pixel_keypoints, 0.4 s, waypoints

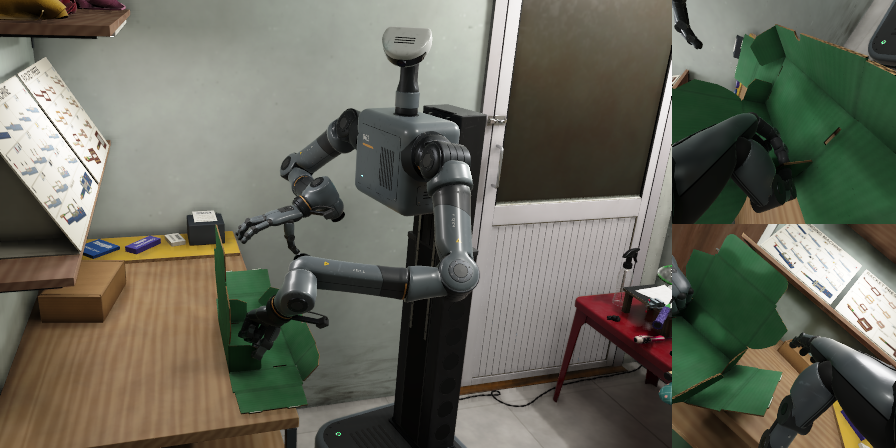R -186 69 1705, -35 92 18, -84 -23 -49, 96, tips 17 -36 107, 32 129 107, 6 130 108, -20 130 105. L -195 299 1417, -46 88 3, 39 24 -89, 0, tips 18 -29 109, 24 -44 105, 6 -45 63, -14 -43 56. Base. Camera 807, 4 -94 -34

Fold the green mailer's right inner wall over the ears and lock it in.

R452486531454554518418535526t500510509i498487510m500488510r502489510 L438626501415697501413692501t502488495i499515485m500500500r500500500 B500500501
